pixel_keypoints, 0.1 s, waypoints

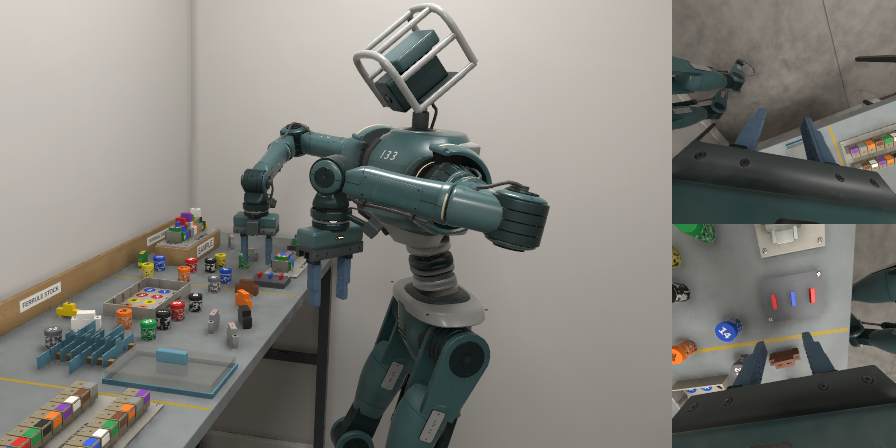R -208 91 1752, -2 96 29, 99 6 -12, 50. L -13 122 1143, -3 97 23, -76 12 -64, 50. Base. Camera 1457, 4 -97 -23

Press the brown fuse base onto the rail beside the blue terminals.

R412489478399556474425558474 L495502501476609500507599501 B501500500
